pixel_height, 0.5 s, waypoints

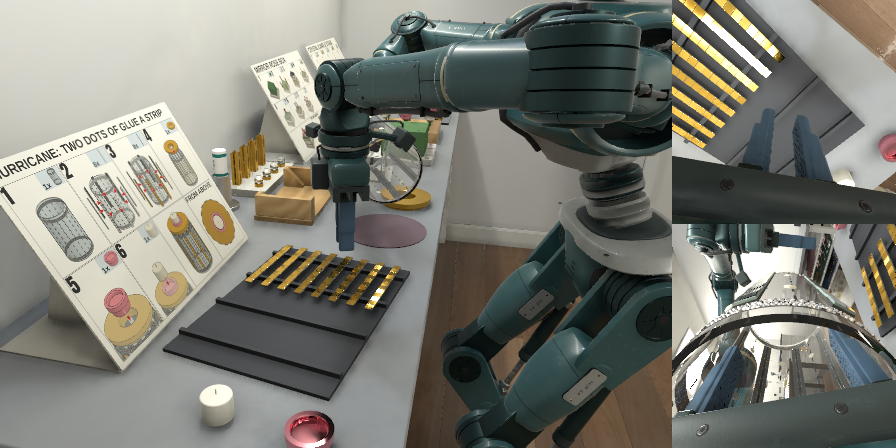R 62 273 970, 20 2 -98, -31 95 -5, 82. L 13 319 689, 1 100 -1, 13 -1 -99, 19. Base. Camera 459, 0 40 92, 100 0 0

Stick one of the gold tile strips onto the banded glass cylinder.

R368148188498500500528 L373254093501420501500 B500501500
